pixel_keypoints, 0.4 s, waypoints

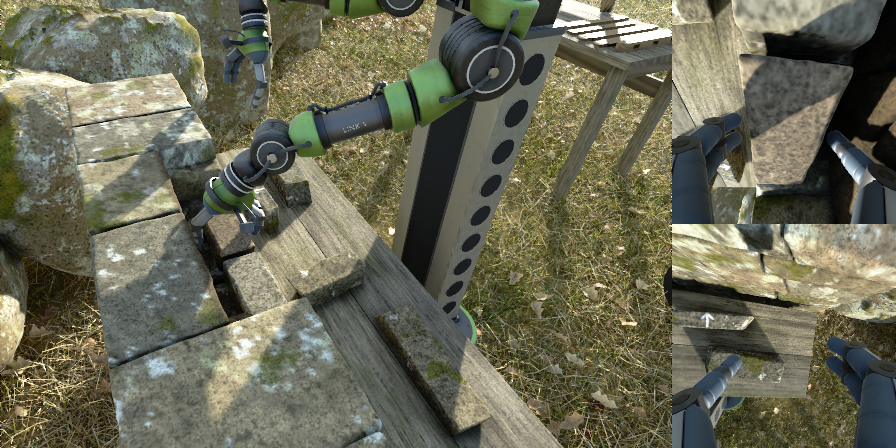R -232 -334 1073, -36 72 60, -63 -66 42, 94, tips 0 -56 145, 12 55 147, -12 54 147. L -216 15 859, -23 56 79, -88 24 -42, 94, tips 0 56 145, 12 -54 147, -12 -54 147. Base. Camera 1389, 5 -76 -65

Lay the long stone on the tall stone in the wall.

R419230501421317505394283496i500500500m500501500 L395430470360502467420481475i500500500m500500500 B500500500
